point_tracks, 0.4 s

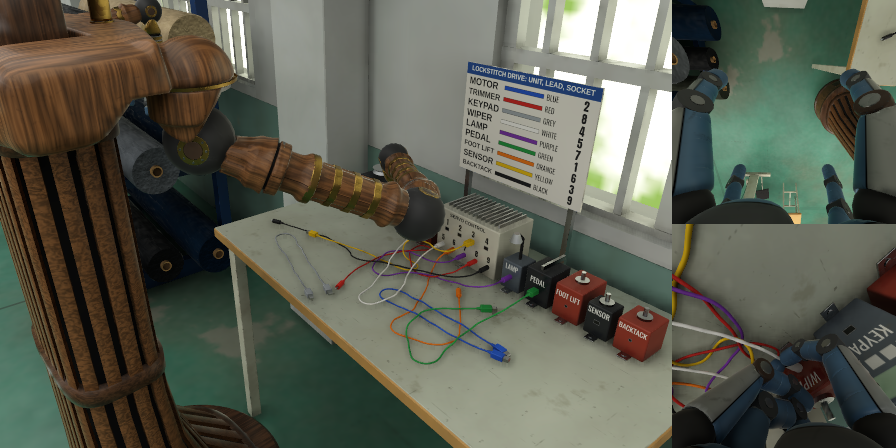R 239 33 1702, 30 74 60, 76 -56 32, 0, tips 0 33 125, 10 -3 163, -1 -29 69, -9 -3 163. L -572 -405 1881, 2 89 45, 99 4 -13, 195, tips 0 110 179, 110 0 179, 0 -110 179, -110 0 179. Base. Camera 1640, -2 -89 -45
0: (406.1, 203.4, 1.630)
1: (412.7, 235.9, 1.699)
2: (417.5, 232.1, 1.705)
3: (0.000, 0.033, 0.125)
4: (0.010, -0.003, 0.163)
5: (-0.001, -0.029, 0.069)
6: (-0.009, -0.003, 0.163)
10: (155.7, 63.1, 1.827)
11: (192.9, 100.6, 1.867)
12: (130.9, 99.7, 1.895)
13: (0.000, 0.110, 0.179)
14: (0.110, 0.000, 0.179)
15: (0.000, -0.110, 0.179)
16: (-0.110, 0.000, 0.179)
base: (0.000, 0.000, 0.000)

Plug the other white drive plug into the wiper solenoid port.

0: (405.3, 203.7, 1.629)
1: (411.9, 236.3, 1.698)
2: (416.7, 232.5, 1.704)
3: (0.000, 0.033, 0.123)
4: (0.012, -0.002, 0.163)
5: (0.001, -0.026, 0.059)
6: (-0.011, -0.002, 0.163)
10: (155.5, 63.1, 1.827)
11: (192.8, 100.6, 1.866)
12: (130.7, 99.7, 1.895)
